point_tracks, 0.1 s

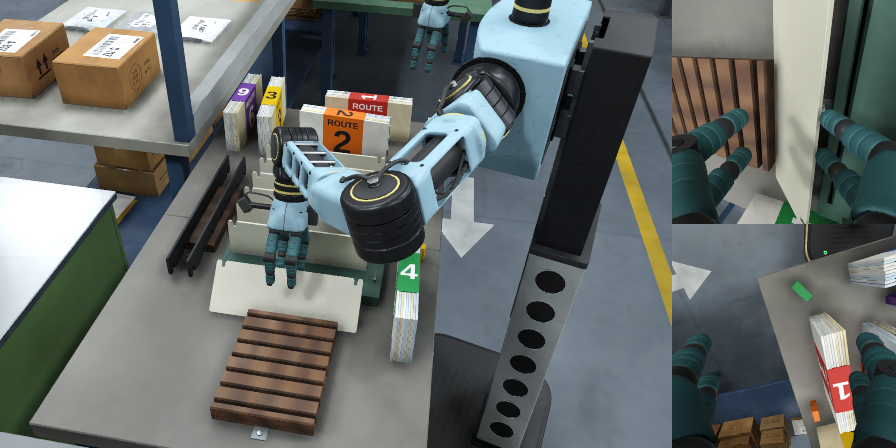R 232 -418 1542, -2 78 62, -42 56 -71, 112, tips 19 -66 131, 19 66 131, -19 66 131, -19 -66 131. L -88 82 1090, -9 95 31, 15 -29 94, 56, tips 19 36 131, 19 -36 132, -19 -36 131, -19 36 131. Base. Camera 811, 2 -78 -62
0: (434.4, 6.7, 1.467)
1: (436.6, 45.6, 1.589)
2: (419.9, 64.9, 1.495)
3: (0.019, -0.066, 0.131)
4: (0.019, 0.066, 0.131)
5: (-0.019, 0.066, 0.131)
6: (-0.019, -0.066, 0.131)
10: (289.4, 204.3, 1.054)
11: (289.8, 262.2, 1.126)
12: (279.9, 277.8, 1.055)
13: (0.019, 0.036, 0.131)
14: (0.019, -0.036, 0.132)
15: (-0.019, -0.036, 0.131)
16: (-0.019, 0.036, 0.131)
base: (0.000, 0.000, 0.000)

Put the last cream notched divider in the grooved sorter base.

0: (434.2, 6.7, 1.467)
1: (436.5, 45.5, 1.588)
2: (419.8, 64.9, 1.494)
10: (289.8, 200.8, 1.054)
11: (288.4, 263.5, 1.114)
12: (278.7, 274.3, 1.041)
13: (0.019, 0.035, 0.131)
16: (-0.019, 0.034, 0.131)
